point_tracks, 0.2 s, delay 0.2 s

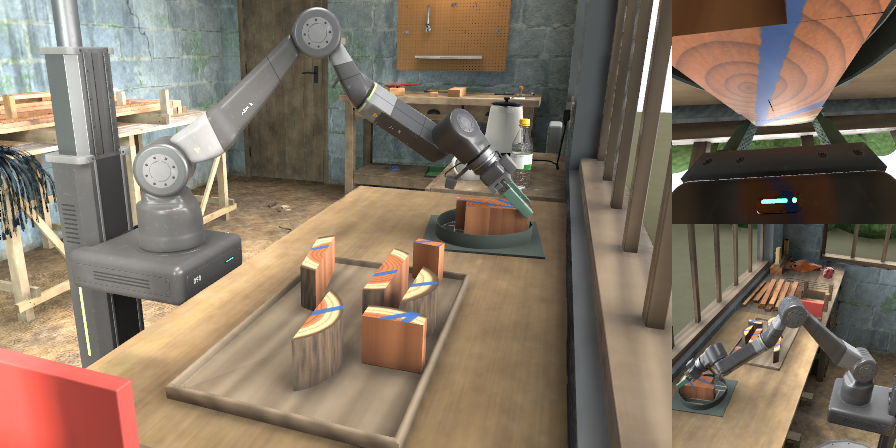R 413 -39 1241, 68 73 4, 25 -29 92, 79. Base. Camera 402, 0 -96 -29
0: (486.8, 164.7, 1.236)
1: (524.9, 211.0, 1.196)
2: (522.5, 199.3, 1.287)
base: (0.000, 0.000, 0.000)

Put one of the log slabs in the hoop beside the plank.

0: (486.9, 164.7, 1.237)
1: (525.1, 211.7, 1.191)
2: (522.4, 198.8, 1.292)
